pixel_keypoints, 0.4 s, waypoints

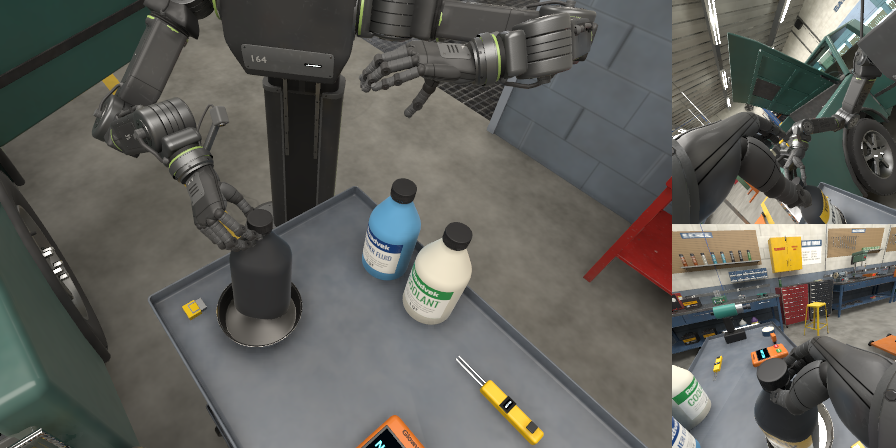R -123 5 647, 71 50 49, -3 72 -70, 22, tips 11 25 104, 18 58 105, 2 60 106, -11 60 101, -23 55 92. L 76 -184 606, -63 50 59, 77 39 50, 74, tips 12 4 104, 18 -83 106, 3 -83 105, -10 -84 103, -23 -82 89. Camera 1544, 7 -64 -77

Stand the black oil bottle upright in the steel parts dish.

R342452471416505466414524482t507538478i499481493m502482493r500494499l500500500 L619208501576333502527276498t500501500i500500500m500499500r500500500l500499500
